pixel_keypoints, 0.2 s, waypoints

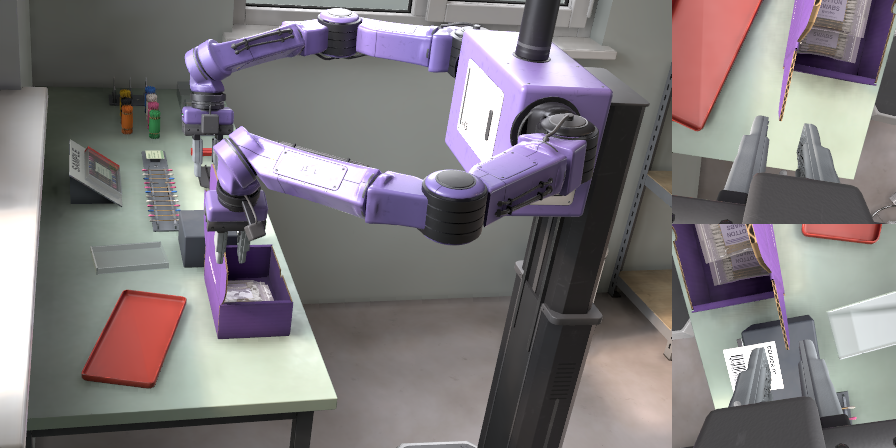R -255 -107 1882, -4 97 22, -97 1 -26, 26. L -178 49 1602, -16 73 66, 97 -2 26, 26. Base. Camera 1011, 11 -88 -46

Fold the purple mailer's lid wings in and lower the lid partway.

R372335501 L400470504407547504381548504 B500500500
